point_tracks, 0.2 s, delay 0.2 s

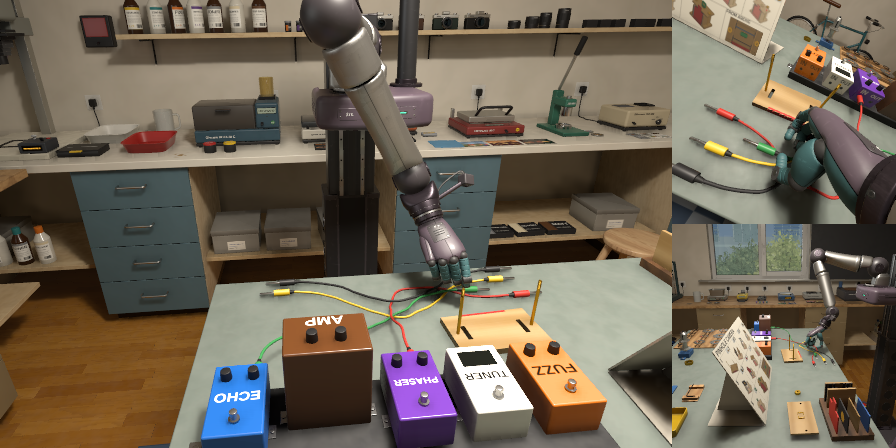R 252 117 875, 32 85 42, 13 40 -91, 12, tips 17 28 106, 17 66 108, 6 44 74, -10 40 66, -21 39 59. Base. Camera 499, -1 -91 -41
0: (446.3, 231.1, 0.824)
1: (455.7, 276.4, 0.890)
2: (461.9, 284.8, 0.861)
3: (0.017, 0.028, 0.106)
4: (0.017, 0.066, 0.108)
5: (0.006, 0.044, 0.074)
6: (-0.010, 0.040, 0.066)
7: (-0.021, 0.039, 0.059)
base: (0.000, 0.000, 0.000)

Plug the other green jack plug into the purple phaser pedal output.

0: (453.6, 244.1, 0.836)
1: (462.2, 288.1, 0.901)
2: (468.3, 296.7, 0.872)
3: (0.017, 0.027, 0.106)
4: (0.017, 0.067, 0.108)
5: (0.006, 0.043, 0.074)
7: (-0.021, 0.040, 0.059)
